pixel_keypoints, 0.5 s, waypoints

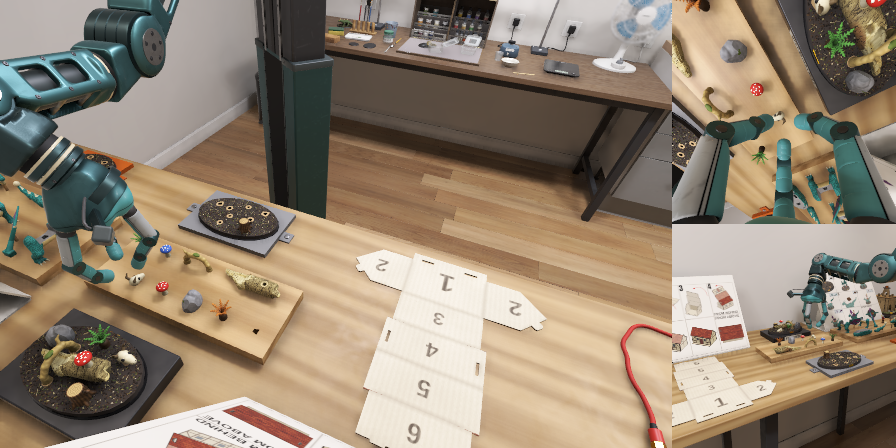R -313 54 519, -5 75 66, -99 5 -14, 29, tips 0 -23 152, 20 11 153, -20 11 153. Base. Camera 477, 5 -75 -66

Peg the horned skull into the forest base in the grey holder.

R264492561310580553279583555i500500500m500500500 B500500500
